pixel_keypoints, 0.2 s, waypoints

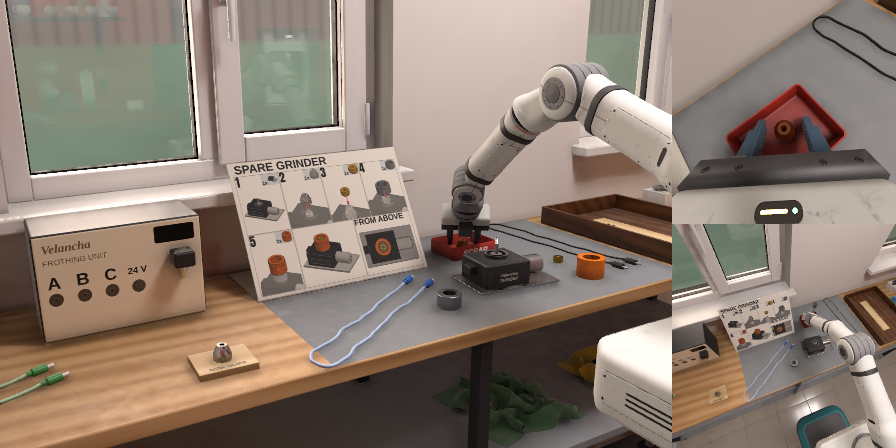R 316 38 1676, 10 56 82, 99 2 -13, 51. Base. Camera 525, -2 -96 -27

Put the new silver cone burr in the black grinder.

R628462494611504494639505494 B500500500
